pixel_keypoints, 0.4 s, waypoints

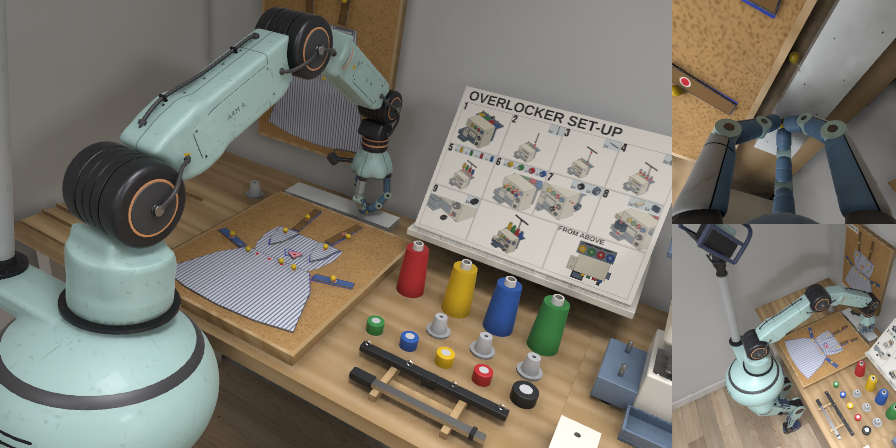R 71 -39 1403, -9 87 49, 52 -38 77, 5, tips 0 -13 144, 7 4 143, -9 5 143. Base. Camera 668, 9 -87 -49

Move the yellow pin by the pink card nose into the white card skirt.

R535404500525478496532470504t500495503i507504504m494503504 B500500500
